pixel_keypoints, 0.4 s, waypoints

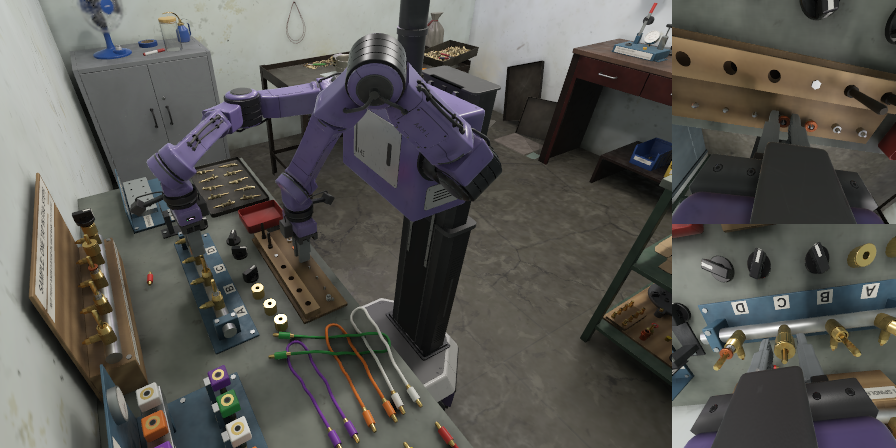R -329 49 942, 1 79 61, 54 51 -67, 36. L -86 76 1026, 1 79 61, -49 -53 69, 16. Base. Camera 1548, -1 -79 -61

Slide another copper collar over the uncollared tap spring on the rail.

R348467500349528485371532516 L462486500463540495467546506 B500500500
